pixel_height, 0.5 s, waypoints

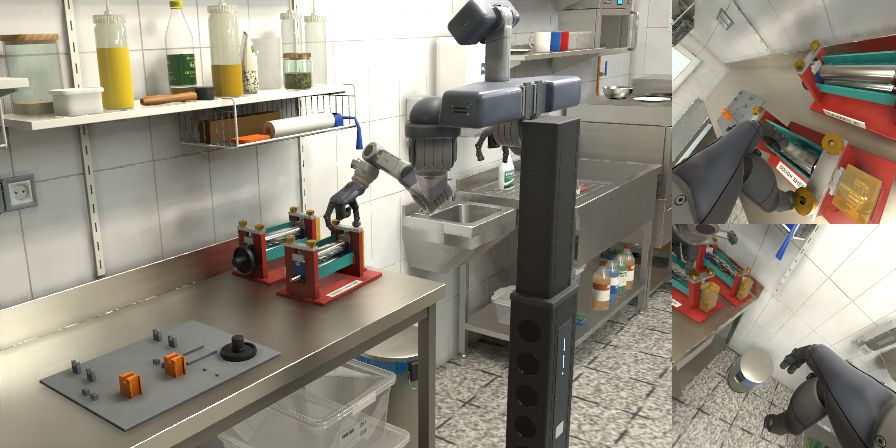R 497 407 2285, 0 100 0, -77 0 64, 70, tips 15 4 124, 24 89 126, 6 89 125, -10 41 65, -22 39 59. L 4 575 2129, 1 100 0, 92 0 40, 62, tips 5 -8 123, 24 -84 125, 6 -85 125, -10 -40 66, -22 -39 60. Base. Camera 768, -1 26 97, 100 3 0

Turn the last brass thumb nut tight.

R492157361500500500501t500500500r500500499l500500500 L343222193500500502495t515495501i500500500m500500500r500500499l500500500 B500500500
